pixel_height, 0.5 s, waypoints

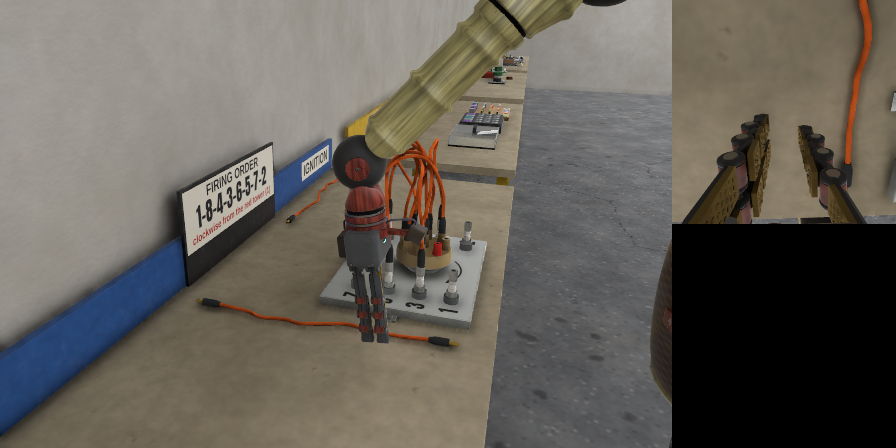R 73 500 800, 13 99 -4, 31 0 95, 27. Base. Camera 572, 0 37 93, 100 -1 0

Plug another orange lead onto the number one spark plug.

R376323072 B409452499
